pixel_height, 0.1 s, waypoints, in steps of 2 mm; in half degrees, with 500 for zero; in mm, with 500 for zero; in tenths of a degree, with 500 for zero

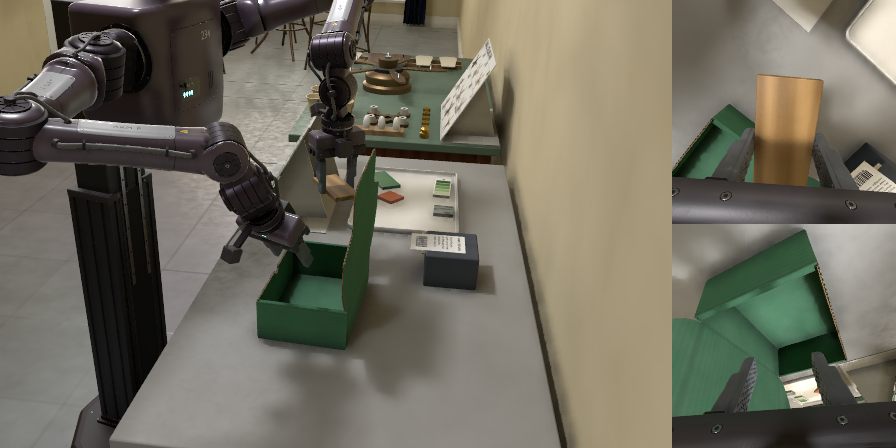R -65 597 1107, 30 81 51, -84 -2 54, 54. L 14 585 1398, 0 100 0, 91 0 42, 55. Base. Camera 1546, 1 44 90, 100 -2 0

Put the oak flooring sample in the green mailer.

R291253475500500500500 L321196481500527500489 B500500500
